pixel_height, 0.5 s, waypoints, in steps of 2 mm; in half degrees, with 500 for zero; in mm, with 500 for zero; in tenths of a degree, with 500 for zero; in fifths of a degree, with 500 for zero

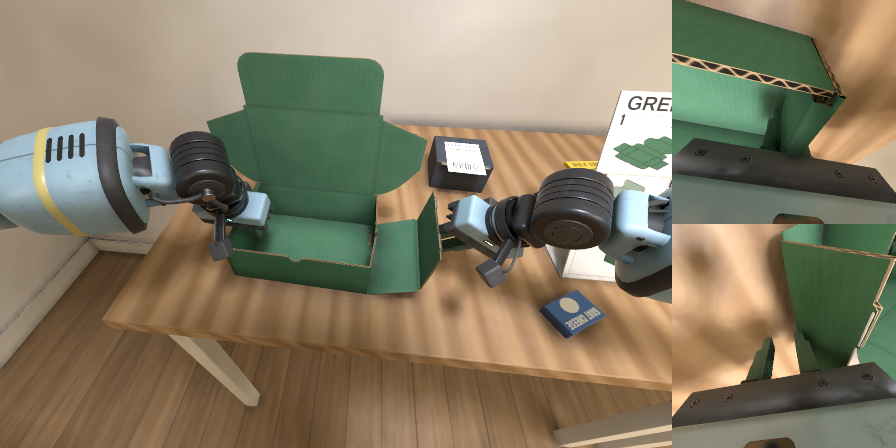R 179 395 322, -43 80 43, -84 -52 14, 28. L -162 420 366, 4 95 32, -99 -1 16, 9. Base. Head 1 47. Camera 1300, 0 74 68, 100 0 0

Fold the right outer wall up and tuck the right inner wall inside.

R410221472499500490512 L253231438502501499491 B500500500 E501500
